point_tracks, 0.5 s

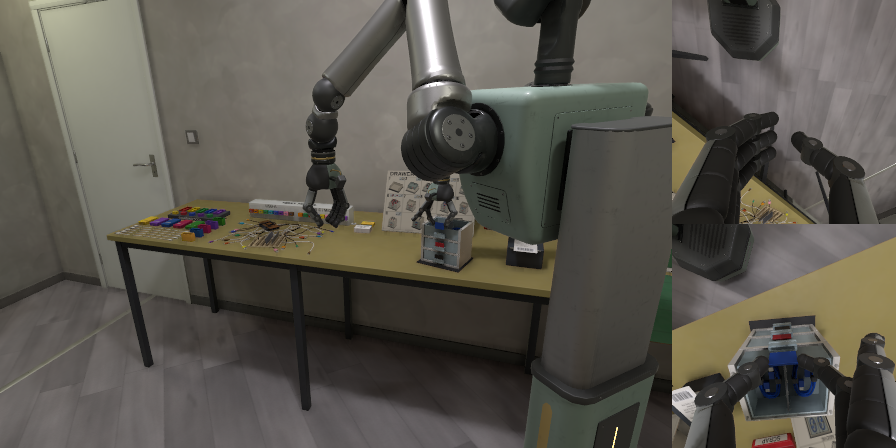R 372 -8 1463, 6 93 37, -79 -18 59, 31, tips 0 -26 145, 23 91 139, 0 22 146, -23 91 138. L -25 -11 1038, 3 95 32, -91 16 -38, 15, tips 0 17 144, 23 -15 146, 0 -16 146, -23 -15 146. Base. Camera 659, -4 -95 -32
0: (439.7, 188.6, 1.419)
1: (445.2, 221.9, 1.448)
2: (432.0, 219.4, 1.478)
3: (0.000, -0.026, 0.145)
4: (0.023, 0.091, 0.139)
5: (0.000, 0.022, 0.146)
6: (-0.023, 0.091, 0.138)
10: (323.1, 172.4, 0.999)
11: (318.7, 219.9, 1.031)
12: (331.5, 217.7, 1.045)
13: (0.000, 0.017, 0.144)
14: (0.023, -0.015, 0.146)
15: (0.000, -0.016, 0.146)
16: (-0.023, -0.015, 0.146)
base: (0.000, 0.000, 0.000)

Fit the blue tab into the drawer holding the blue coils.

0: (441.3, 191.7, 1.432)
1: (443.8, 224.9, 1.461)
2: (434.4, 223.0, 1.482)
3: (0.000, -0.022, 0.144)
4: (0.023, 0.095, 0.134)
5: (0.000, 0.017, 0.145)
10: (323.1, 172.4, 0.999)
11: (318.6, 220.0, 1.031)
12: (331.6, 217.7, 1.045)
13: (0.000, 0.018, 0.144)
16: (-0.023, -0.016, 0.146)
